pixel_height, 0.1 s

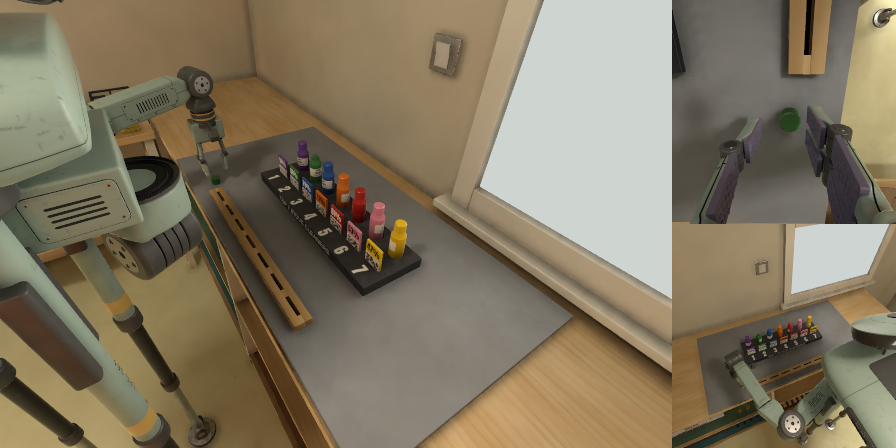R -356 532 908, 1 100 0, -84 1 -54, 46. Base. Camera 606, 1 64 77, 100 -2 0

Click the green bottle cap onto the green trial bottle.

R212167066500500501500 B500500500
